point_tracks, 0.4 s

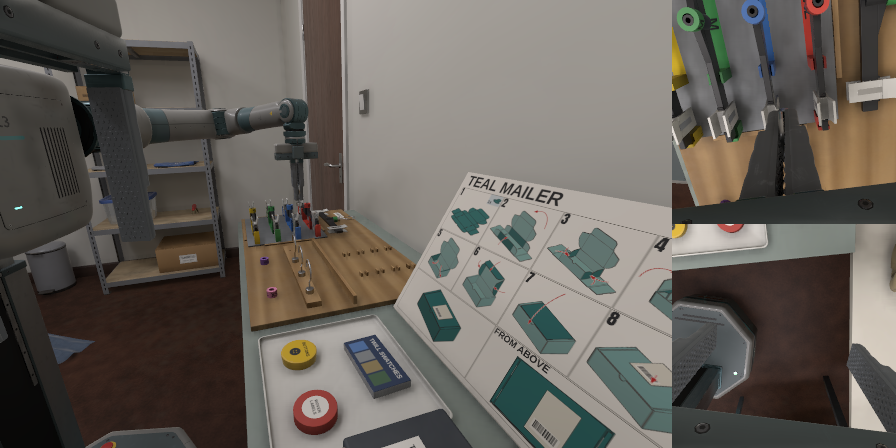R -164 22 203, 2 96 29, 6 29 -96, 128. L -120 -89 1025, 3 96 28, 96 -11 28, 3. Base. Camera 352, -3 -96 -29
0: (17.2, 46.9, 0.168)
1: (138.4, 223.8, 0.273)
2: (-51.8, 328.1, 0.132)
10: (295.3, 157.3, 0.991)
11: (301.2, 195.0, 1.028)
12: (294.0, 195.6, 1.022)
base: (0.000, 0.000, 0.000)

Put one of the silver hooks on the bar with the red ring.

0: (17.8, 46.8, 0.168)
1: (138.4, 223.7, 0.274)
2: (-51.7, 327.3, 0.132)
10: (300.9, 154.2, 1.088)
11: (305.8, 188.7, 1.125)
12: (300.1, 189.2, 1.120)
